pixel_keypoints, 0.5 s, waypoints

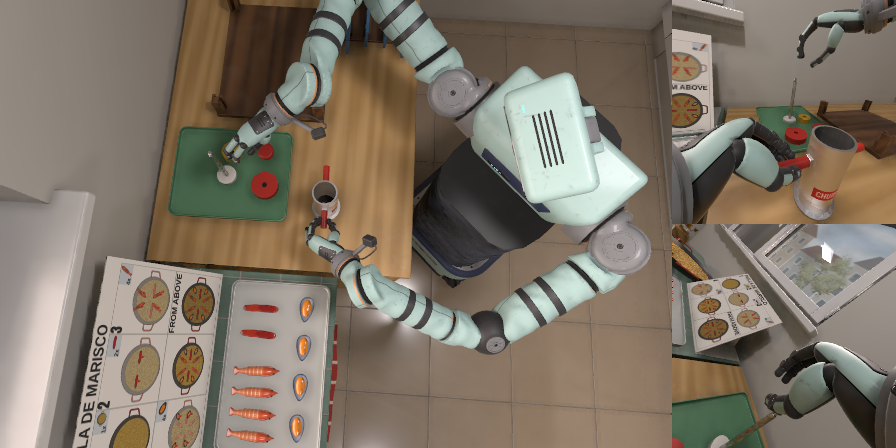R -190 -144 889, -43 36 83, -73 40 -55, 24, tips 13 22 104, 20 58 105, 6 59 105. L -29 -4 989, 3 -64 77, 100 7 2, 9, tips 13 -27 104, 17 -48 105, 4 -49 105. Base. Camera 1067, 0 -21 -98

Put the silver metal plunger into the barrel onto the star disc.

R347341501377373509356386532t500496501i500502501m500501501 L483550500491496500482495500t500491497i500505498m500505498 B500500500
